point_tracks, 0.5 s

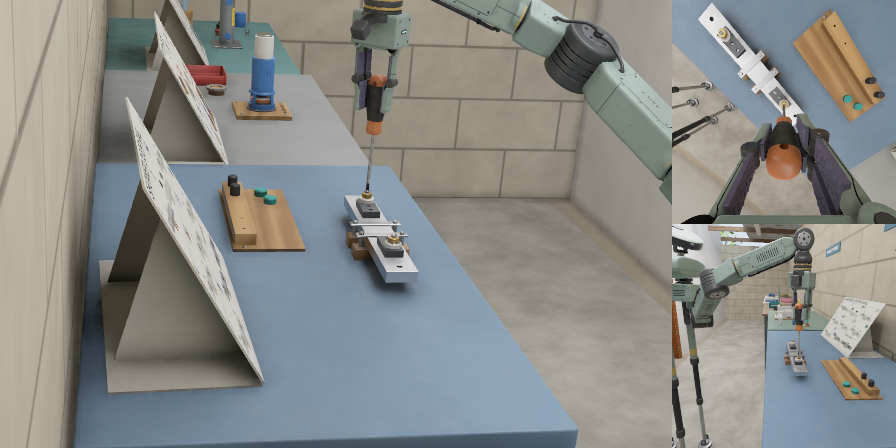R 65 -209 1868, -7 94 35, -86 -23 45, 30. Base. Camera 681, 7 -94 -35
0: (380.0, 27.2, 1.827)
1: (387.1, 101.2, 1.857)
2: (360.7, 95.6, 1.880)
base: (0.000, 0.000, 0.000)

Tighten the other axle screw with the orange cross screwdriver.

0: (378.6, 28.2, 1.829)
1: (372.2, 100.7, 1.861)
2: (373.2, 97.9, 1.880)
